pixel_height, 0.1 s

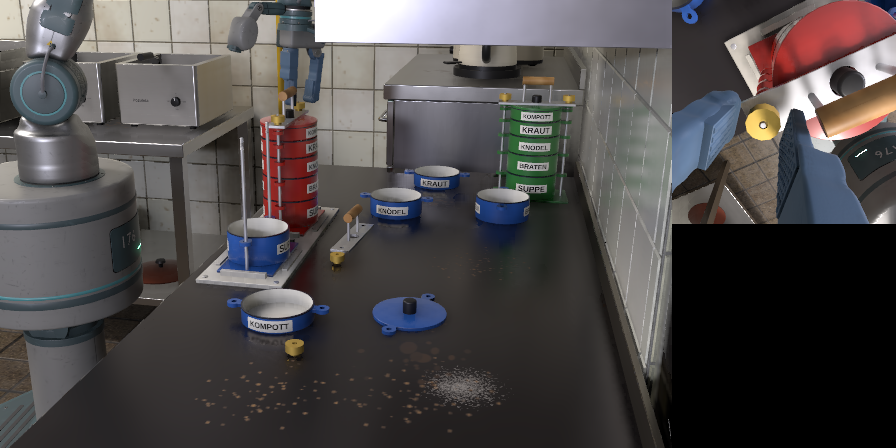R -88 257 1565, -6 100 -4, -81 -7 -59, 33. Base. Camera 505, 0 32 95, 100 0 0

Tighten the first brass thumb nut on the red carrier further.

R292102240500492500500 B500500500
